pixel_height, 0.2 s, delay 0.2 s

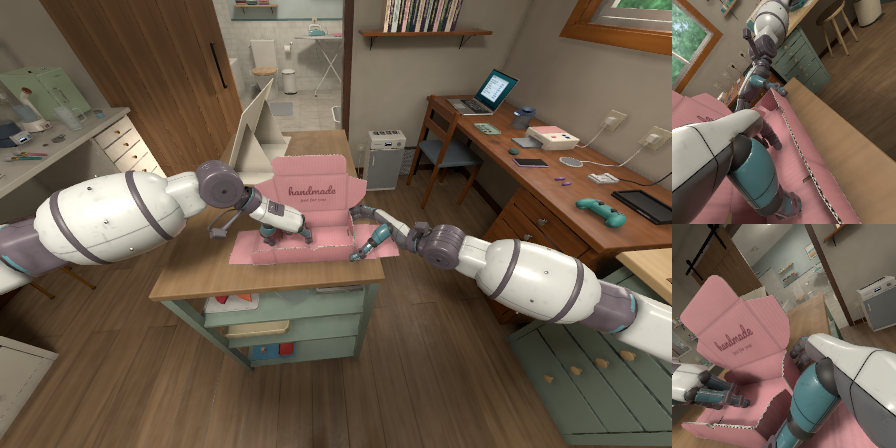R 41 495 435, -91 42 -6, -7 -1 100, 119, tips 22 -20 147, 29 143 140, 5 133 151. L -135 499 416, -5 98 21, -100 -4 -9, 54, tips 21 -9 153, 21 -113 154, 9 -54 93. Base. Head -6 46. Camera 524, 0 72 70, 100 0 0

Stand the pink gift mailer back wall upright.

R349234028500500500497t500513503i500492506m500485505 L289242015499500504502t500500500i502497500m500500500 B500500500 E499500
